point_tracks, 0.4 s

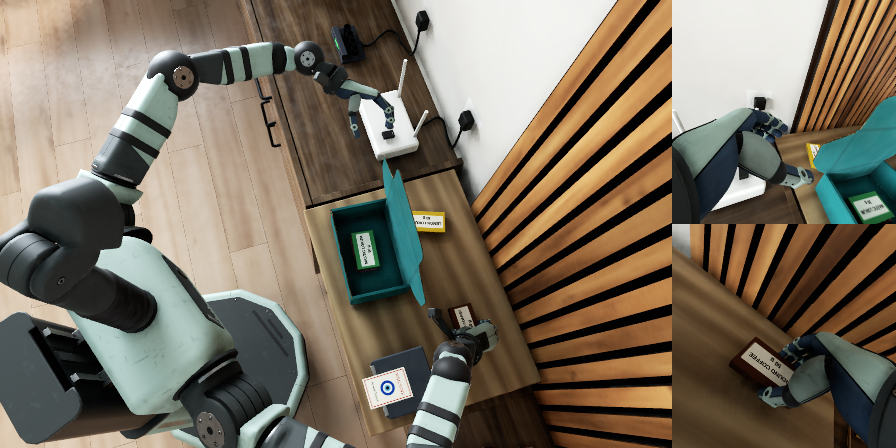R 288 229 1075, -8 9 99, 97 -23 10, 47, tips 13 9 105, 18 69 105, 4 69 105, -10 70 102. L 81 -208 1074, 26 95 20, -95 28 -11, 63, tips 13 -1 105, 18 -77 106, 3 -77 105, -10 -78 102. Base. Camera 1135, 0 -33 -94
0: (488.7, 335.5, 0.956)
1: (452.8, 332.0, 1.072)
2: (481.9, 324.4, 1.078)
3: (0.013, 0.009, 0.105)
4: (0.018, 0.069, 0.105)
5: (0.004, 0.069, 0.105)
6: (-0.010, 0.070, 0.102)
10: (358.7, 71.9, 1.050)
11: (354.2, 132.5, 1.070)
12: (390.3, 122.5, 1.079)
13: (0.013, -0.001, 0.105)
14: (0.018, -0.077, 0.106)
15: (0.003, -0.077, 0.105)
16: (-0.010, -0.078, 0.102)
base: (0.000, 0.000, 0.000)

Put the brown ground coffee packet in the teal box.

0: (465.5, 338.5, 0.902)
1: (424.5, 338.3, 1.009)
2: (447.6, 336.6, 1.022)
3: (0.013, 0.028, 0.102)
4: (0.018, 0.058, 0.104)
5: (0.004, 0.064, 0.105)
6: (-0.010, 0.068, 0.102)
10: (358.4, 71.8, 1.050)
11: (360.5, 130.6, 1.071)
12: (383.6, 124.2, 1.077)
13: (0.013, -0.017, 0.104)
14: (0.018, -0.066, 0.105)
15: (0.003, -0.067, 0.105)
16: (-0.010, -0.068, 0.102)
